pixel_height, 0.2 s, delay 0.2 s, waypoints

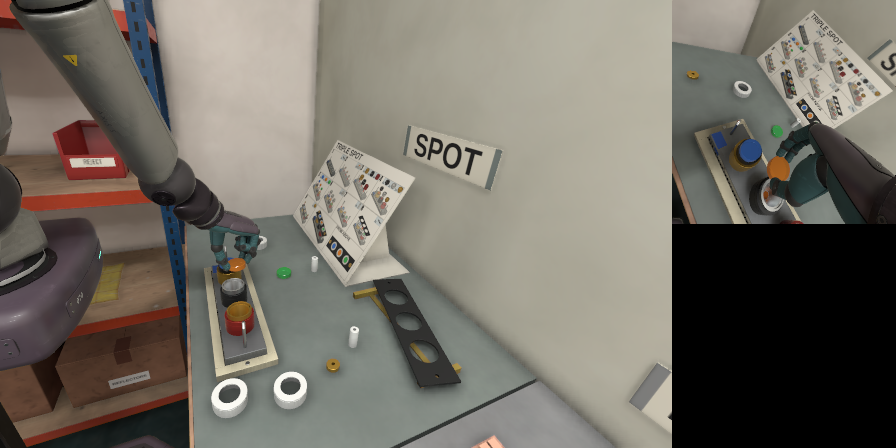R -184 363 558, 2 100 3, 60 -3 80, 29, tips 15 24 124, 24 68 125, 6 68 125, -10 42 56, -22 41 51. Base. Camera 472, 3 43 90, 100 -7 0

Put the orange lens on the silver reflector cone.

R231270102499498500485t501514497i499494499m500492497r501499500l500500500 B501500500
